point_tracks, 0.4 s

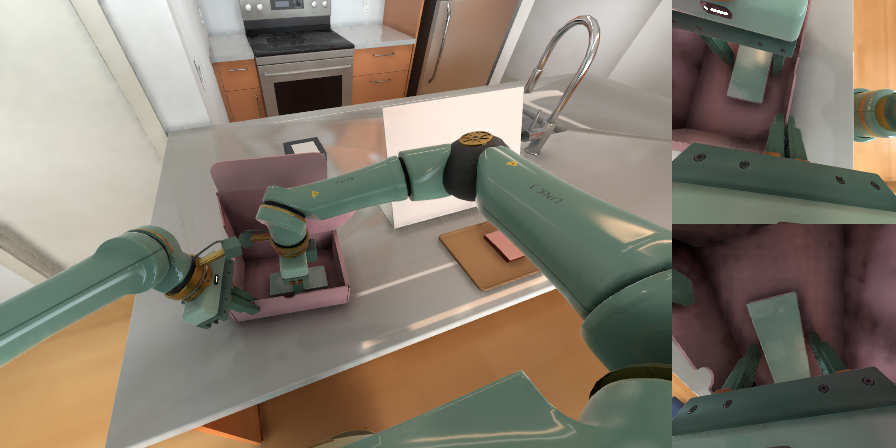R -83 122 572, 0 69 73, -18 -71 67, 68. L -159 156 490, 49 53 69, 18 72 -67, 3. Base. Camera 520, 0 -68 -73
0: (290.6, 244.1, 0.485)
1: (299.3, 296.0, 0.542)
2: (295.9, 261.8, 0.602)
10: (197.0, 281.6, 0.407)
11: (251.2, 310.6, 0.483)
12: (251.6, 299.5, 0.498)
base: (0.000, 0.000, 0.000)

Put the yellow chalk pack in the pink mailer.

0: (288.6, 227.7, 0.453)
1: (298.1, 284.6, 0.510)
2: (294.6, 249.6, 0.570)
10: (196.9, 281.7, 0.407)
11: (251.2, 310.0, 0.483)
12: (251.6, 300.2, 0.497)
